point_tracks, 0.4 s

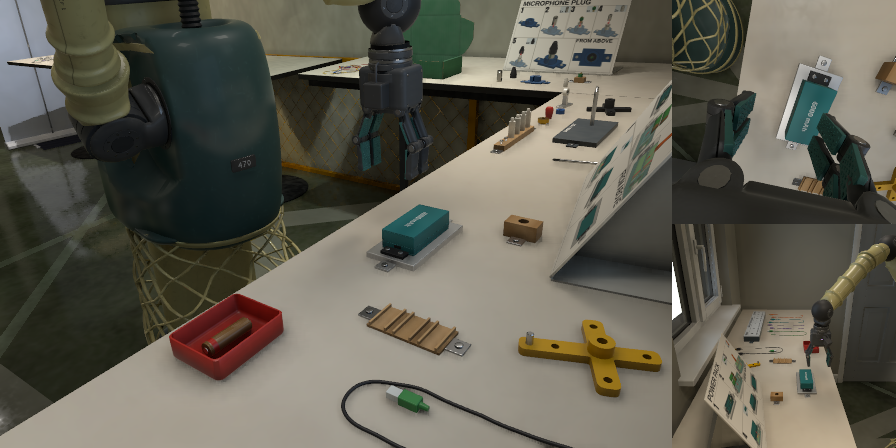R 88 -97 815, 6 91 42, 78 22 -58, 74. Camera 388, -6 -90 -42
0: (389.8, 83.6, 0.765)
1: (366.7, 157.2, 0.843)
2: (417.6, 166.0, 0.788)

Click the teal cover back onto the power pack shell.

done
